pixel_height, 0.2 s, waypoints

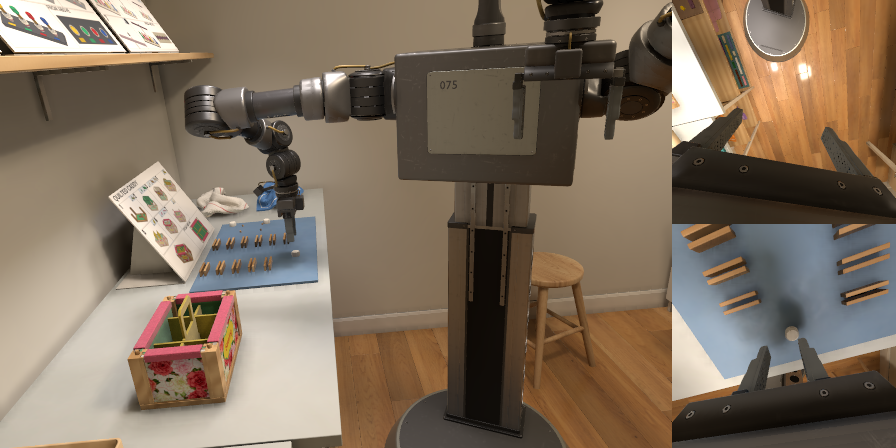R -167 496 1298, 0 100 0, 3 0 100, 40. L 323 137 708, 0 100 0, 91 0 -41, 110. Base. Camera 576, -3 34 94, 100 8 0

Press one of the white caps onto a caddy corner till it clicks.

R293236066500500500500 L562129439 B500500500
